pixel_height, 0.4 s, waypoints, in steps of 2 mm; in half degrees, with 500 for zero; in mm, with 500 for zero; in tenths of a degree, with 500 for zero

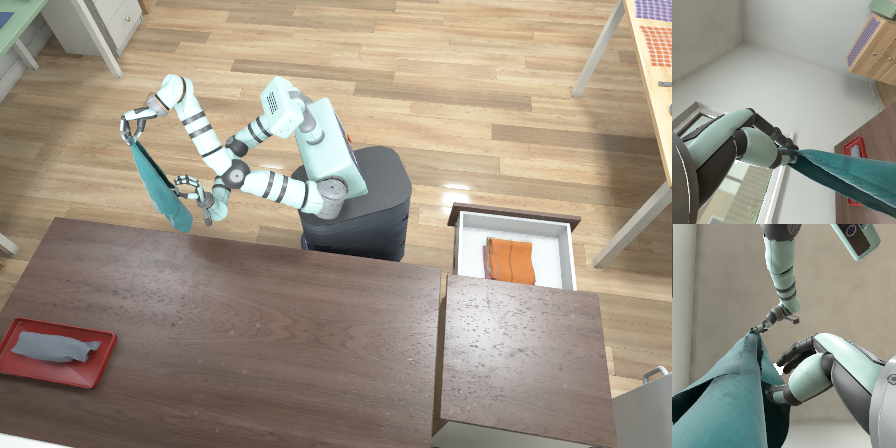R -603 1267 944, -79 -56 -26, 45 -81 37, 29, tips 13 19 105, 18 60 105, 3 60 105. L -633 983 903, -34 75 -57, 82 53 20, 0, tips 12 -33 105, 19 -39 105, 5 -40 106. Base. Camera 2284, -4 85 52, 100 4 0

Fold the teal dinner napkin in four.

R176187507500500500488t500506500i500494500m500492500 L130140650t502482493i497509496m500507496
